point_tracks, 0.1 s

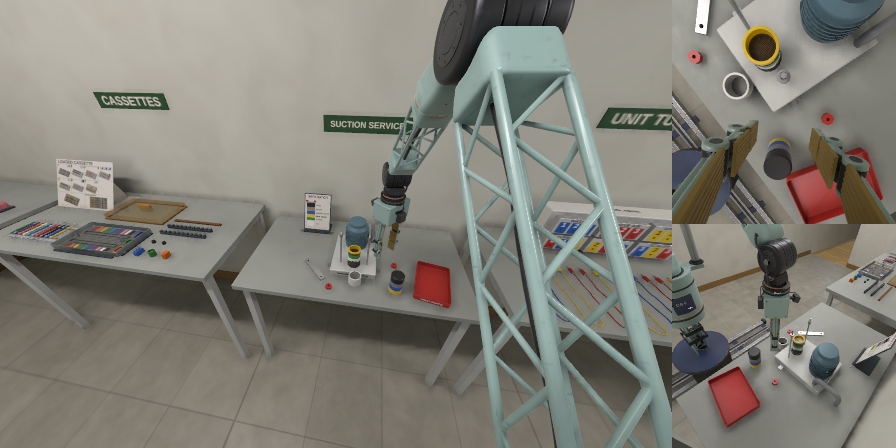R 209 106 963, 1 82 58, 78 -36 51, 78. Camera 834, 0 -81 -58
0: (387.3, 225.0, 0.894)
1: (375.9, 252.6, 0.938)
2: (391.1, 243.1, 0.987)

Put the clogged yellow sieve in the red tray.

0: (376.7, 217.2, 0.919)
1: (366.0, 244.3, 0.964)
2: (381.3, 235.4, 1.014)
